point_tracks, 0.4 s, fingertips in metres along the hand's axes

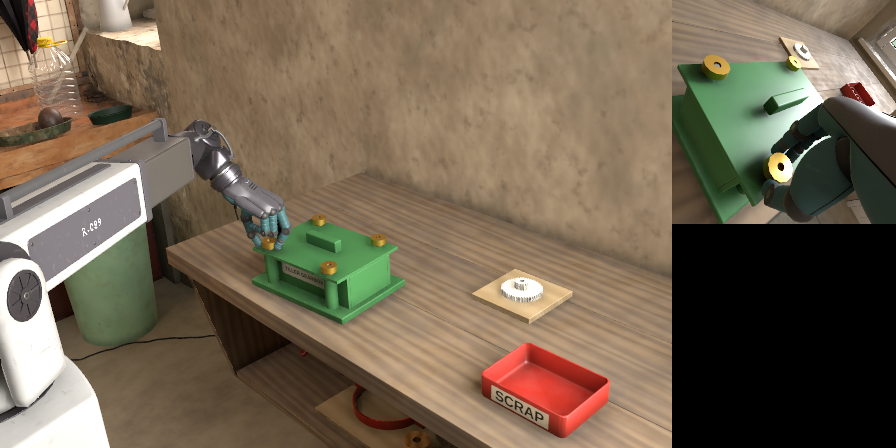R -129 32 1470, 8 90 42, 96 5 -28, 26, tips 15 27 122, 24 67 123, 7 68 123, -8 31 78, -18 33 70. Base. Camera 743, -7 -90 -42
0: (260.3, 182.0, 1.419)
1: (256.7, 239.0, 1.476)
2: (278.9, 240.3, 1.464)
3 thumb: (0.015, 0.027, 0.122)
4 index: (0.024, 0.067, 0.123)
5 middle: (0.007, 0.068, 0.123)
6 ring: (-0.008, 0.031, 0.078)
7 little: (-0.018, 0.033, 0.070)
base: (0.000, 0.000, 0.000)

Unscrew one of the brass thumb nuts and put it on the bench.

0: (261.1, 181.7, 1.419)
1: (260.9, 240.0, 1.471)
2: (275.2, 238.8, 1.471)
3 thumb: (0.016, 0.040, 0.118)
4 index: (0.023, 0.059, 0.121)
5 middle: (0.006, 0.062, 0.120)
6 ring: (-0.008, 0.030, 0.074)
7 little: (-0.017, 0.032, 0.066)
